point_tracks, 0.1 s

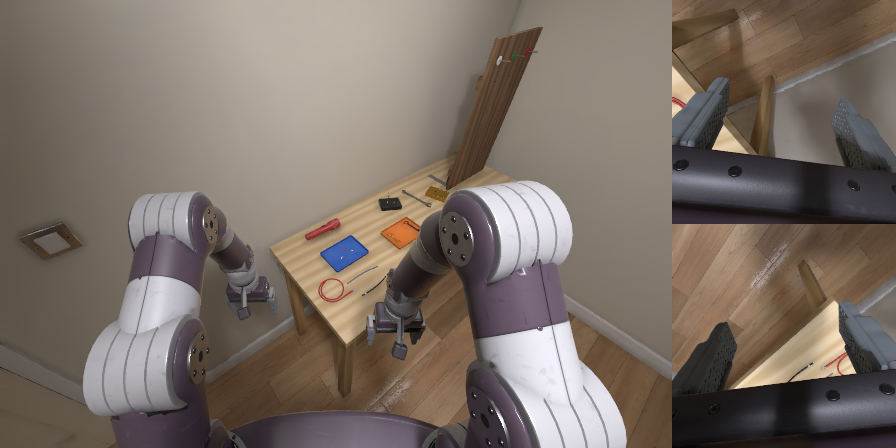R 133 270 681, 0 72 69, -100 1 -1, 94. L -225 238 799, 0 72 70, -100 1 -1, 94. Base. Camera 911, 0 -72 -70
0: (398.2, 310.8, 0.597)
1: (414.3, 335.8, 0.681)
2: (366.6, 336.4, 0.680)
10: (245.2, 283.2, 0.716)
11: (234.3, 307.9, 0.799)
12: (275.0, 307.4, 0.799)
base: (0.000, 0.000, 0.000)

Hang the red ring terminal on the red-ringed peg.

0: (398.7, 310.8, 0.597)
1: (414.7, 335.9, 0.681)
2: (367.0, 336.4, 0.680)
10: (245.7, 283.2, 0.715)
11: (234.6, 307.9, 0.798)
12: (275.3, 307.4, 0.799)
base: (0.017, -0.062, 0.113)
